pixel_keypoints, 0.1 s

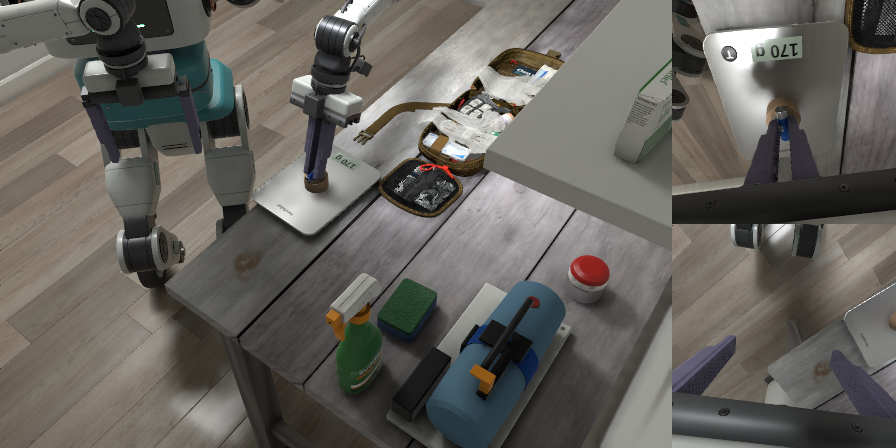R -304 -127 1050, 4 67 74, 99 -12 5, 128. L -41 -105 1196, -16 83 54, 78 44 -44, 13. Camera 878, -4 -67 -74

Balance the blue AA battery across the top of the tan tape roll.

R300299500 L487332501488426497467409505
